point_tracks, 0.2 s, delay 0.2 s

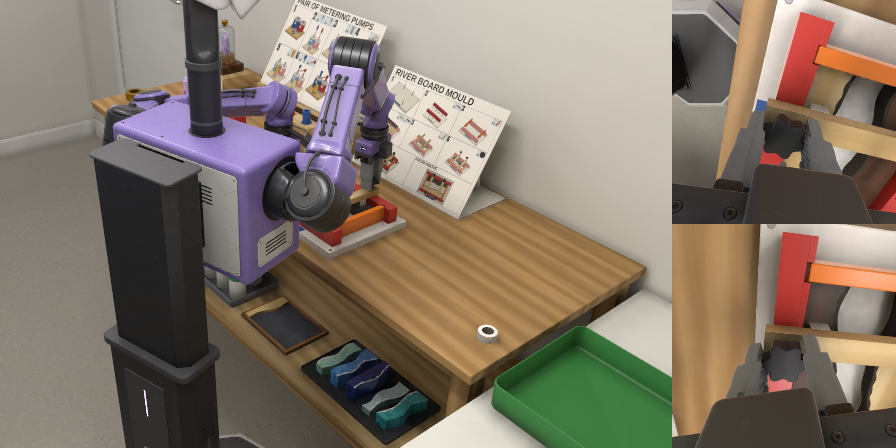R 87 -108 1873, -4 86 51, -55 41 -73, 34. L -144 -112 1860, -4 86 51, 71 -34 62, 34. Base. Camera 958, 4 -86 -51
0: (372.8, 136.3, 1.812)
1: (375.1, 176.2, 1.892)
2: (364.2, 184.0, 1.853)
10: (277.5, 134.3, 1.799)
11: (285.6, 175.2, 1.877)
12: (269.3, 181.6, 1.843)
base: (0.000, 0.000, 0.000)

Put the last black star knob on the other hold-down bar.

0: (372.9, 134.7, 1.810)
1: (372.0, 177.2, 1.878)
2: (367.7, 180.1, 1.864)
10: (277.6, 133.0, 1.795)
11: (284.4, 174.7, 1.870)
12: (270.8, 179.8, 1.844)
base: (0.000, 0.000, 0.001)
